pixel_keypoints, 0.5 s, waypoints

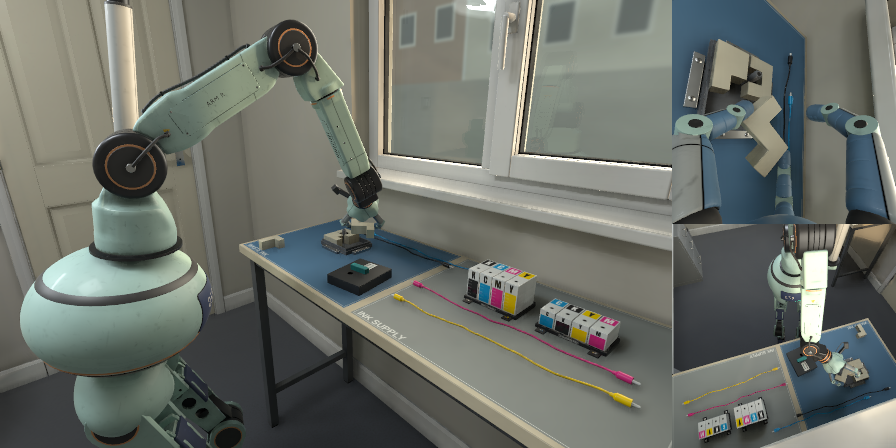R 82 -20 1180, 6 32 95, 88 -46 10, 72, tips 0 -47 146, 32 18 146, -41 24 147. Base. Camera 458, -3 -95 -31

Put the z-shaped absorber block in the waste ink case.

R532457543509496512522476540t500506499i501500500m506492499 B500500500
